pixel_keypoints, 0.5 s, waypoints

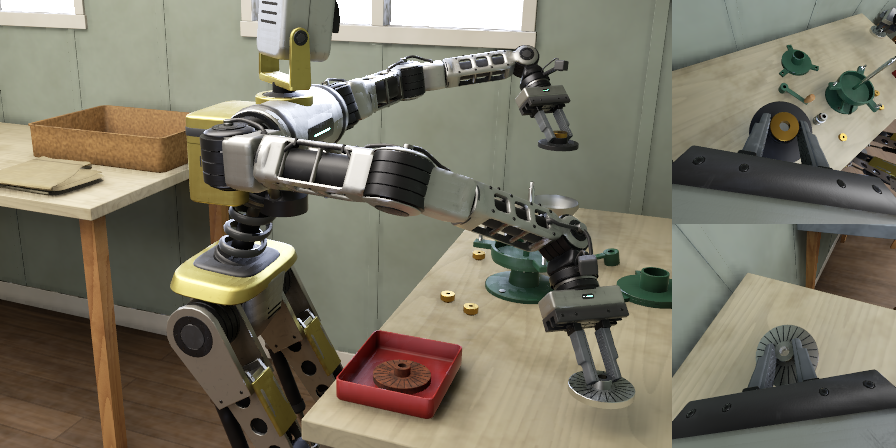R 372 209 1104, 15 89 -42, -98 7 -20, 24. L 507 -203 1796, 28 88 -38, -91 13 -38, 37. Base. Camera 1425, 0 -95 -32

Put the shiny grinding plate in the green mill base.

R701491567749585591738594581 L700301500712366501728363499 B500500500
